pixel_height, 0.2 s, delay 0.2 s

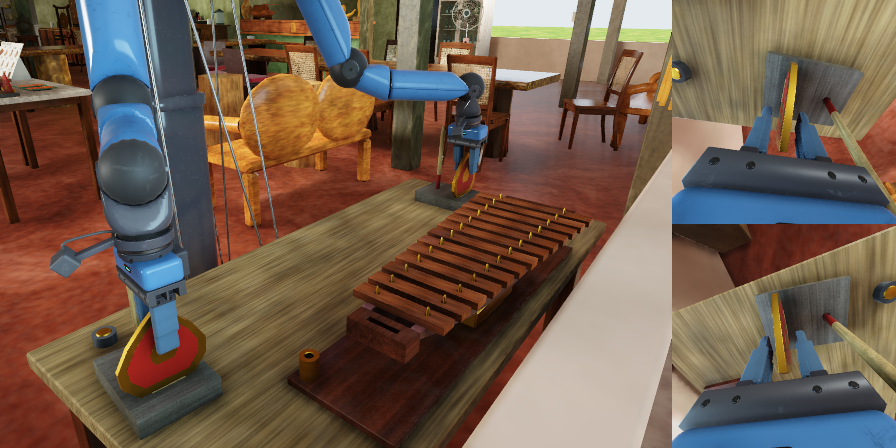R -230 390 530, 0 100 0, -68 0 73, 34. L 368 390 1310, 10 99 11, -75 0 66, 34. Base. Camera 503, 0 40 92, 100 -1 0

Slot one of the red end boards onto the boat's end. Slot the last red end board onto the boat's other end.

R159333114500500500466 L465167112500499500466 B500500500
